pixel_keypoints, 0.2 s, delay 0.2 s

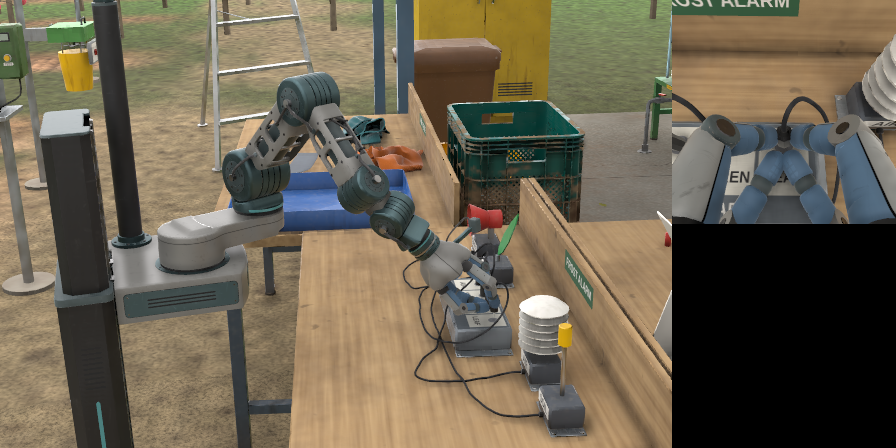R 293 154 1815, 71 66 24, -48 71 -51, 10, tips 0 -20 157, 20 0 157, 0 9 152, -11 0 153. Base. Camera 847, -4 -94 -33

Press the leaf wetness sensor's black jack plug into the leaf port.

R606564502649617501645628503t500509496i484500492m500495497r505500497 B500500500
